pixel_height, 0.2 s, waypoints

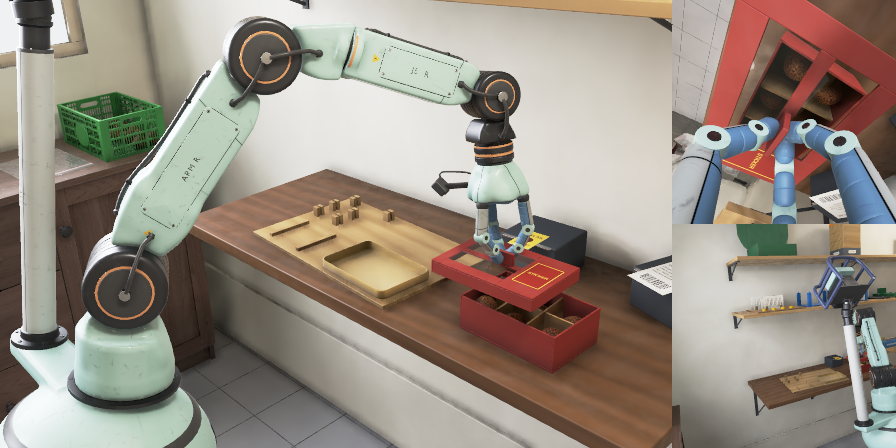R 238 532 1045, 9 98 -16, 76 4 65, 2, tips 0 -13 146, 5 4 145, -7 4 144. Base. Camera 675, -2 41 91, 100 5 0

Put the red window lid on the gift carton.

R518262128500503500498t500512494i486491490m513492492
